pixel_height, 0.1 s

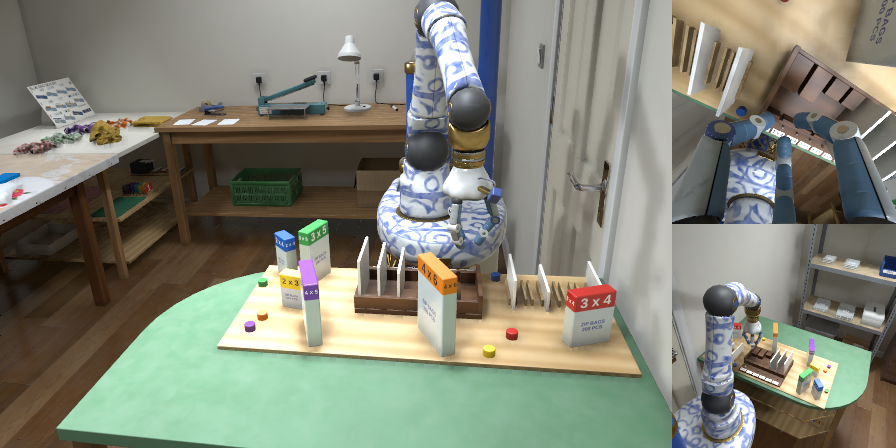R 231 456 1005, 2 100 -1, -98 2 19, 26, tips 0 -21 147, 18 10 147, -18 11 147. Base. Camera 596, -2 38 92, 100 5 0

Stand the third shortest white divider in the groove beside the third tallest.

R492241130501500501501t500500500i500500500m500500500 B500500500
